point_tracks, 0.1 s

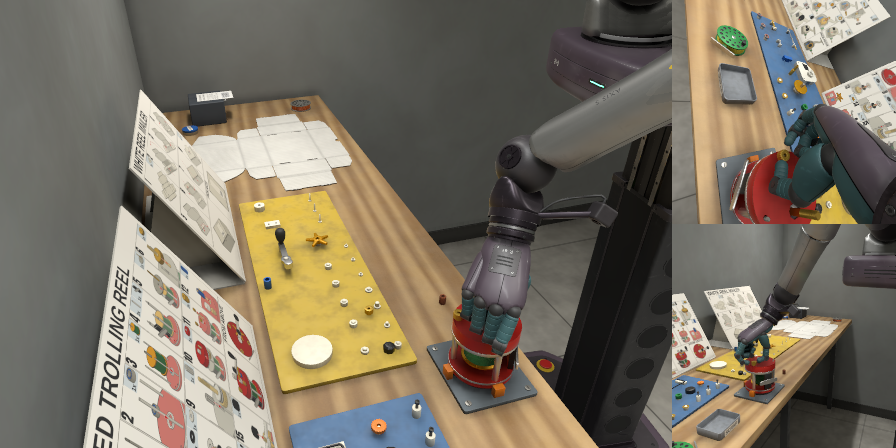R 221 156 707, 3 85 53, -42 49 -77, 11, tips 17 28 106, 17 66 108, 7 43 74, -10 41 66, -22 39 59. Base. Camera 614, -3 -85 -53
0: (513.1, 267.1, 0.644)
1: (501.9, 331.6, 0.719)
2: (497.8, 346.8, 0.695)
3: (0.017, 0.028, 0.106)
4: (0.017, 0.066, 0.108)
5: (0.007, 0.043, 0.074)
6: (-0.010, 0.041, 0.066)
7: (-0.022, 0.039, 0.059)
base: (0.000, 0.000, 0.000)

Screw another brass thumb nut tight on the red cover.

0: (513.1, 267.2, 0.644)
1: (501.6, 332.8, 0.717)
2: (498.1, 345.6, 0.697)
3: (0.017, 0.033, 0.106)
4: (0.017, 0.061, 0.108)
7: (-0.021, 0.039, 0.059)
base: (0.000, 0.000, -0.001)
